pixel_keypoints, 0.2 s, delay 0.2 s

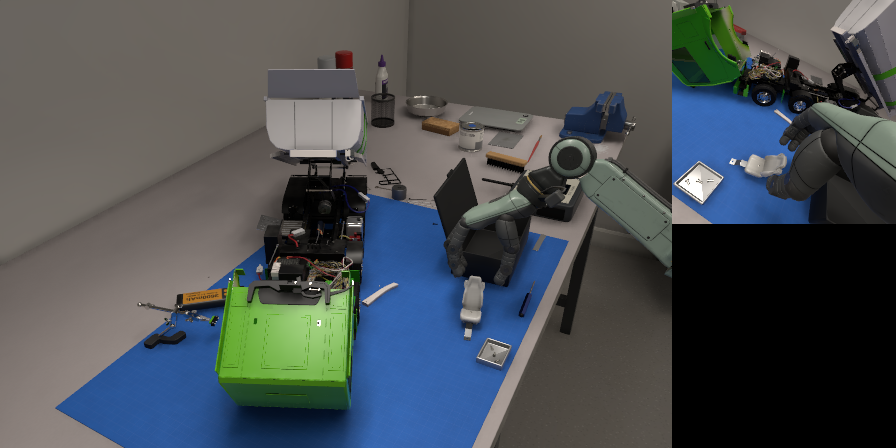R 266 88 1105, -8 96 27, -91 -18 38, 56, tips 20 19 149, 27 94 150, 5 94 150, -16 95 145. Camera 720, -2 -87 -49

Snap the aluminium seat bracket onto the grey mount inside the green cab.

R648507509660606508617592510t499500500i500500500m500500500
